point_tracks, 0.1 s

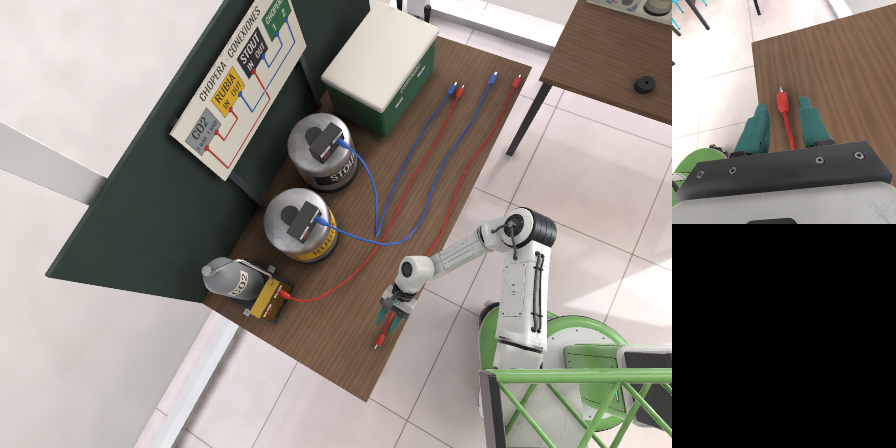R 155 313 1312, -33 82 46, -83 -49 27, 38. Base. Camera 1436, -16 -26 -95
0: (400.2, 294.9, 1.257)
1: (392.7, 328.6, 1.304)
2: (376.6, 318.2, 1.320)
base: (0.000, 0.000, 0.000)

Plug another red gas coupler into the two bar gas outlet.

0: (399.5, 296.2, 1.261)
1: (393.6, 330.2, 1.308)
2: (377.1, 320.7, 1.323)
